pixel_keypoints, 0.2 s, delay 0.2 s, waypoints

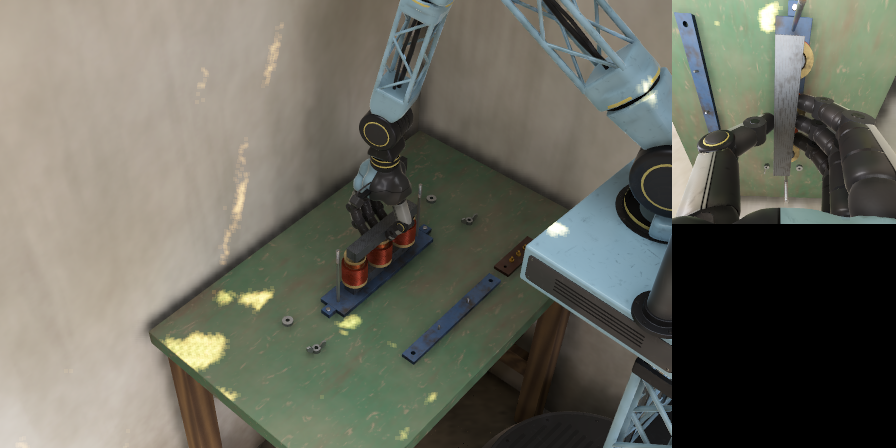R 99 5 1876, 1 72 70, -74 -47 49, 23, tips 0 -23 175, 30 23 178, 0 23 178, -30 23 178. Camera 2269, -1 -71 -70

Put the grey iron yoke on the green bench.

R560482459563550463553540459t500518493i500489496m500489496r500489496
